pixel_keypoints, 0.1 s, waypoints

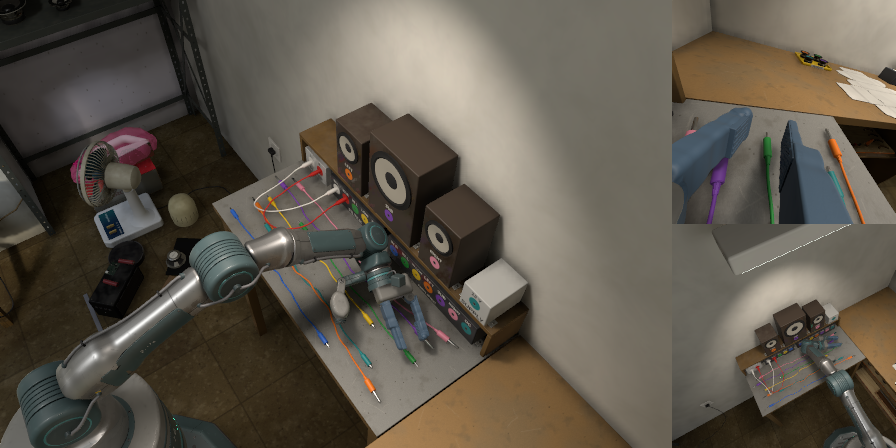R 153 267 1202, 32 91 -26, -94 28 -18, 38. Base. Camera 1167, -3 -62 -78

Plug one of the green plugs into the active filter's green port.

R548603501575674500560683502 B500500500
